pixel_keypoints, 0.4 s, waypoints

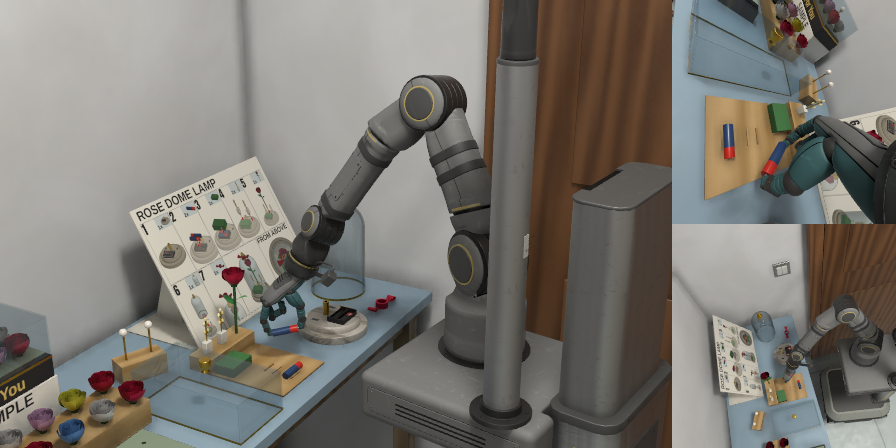R -94 192 1751, 17 86 49, -98 21 -3, 29, tips 12 12 105, 13 69 105, 5 38 52. Base. Camera 867, -2 -94 -35

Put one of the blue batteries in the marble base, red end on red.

R450545525469632509453632518t501514498i501486498m500500500
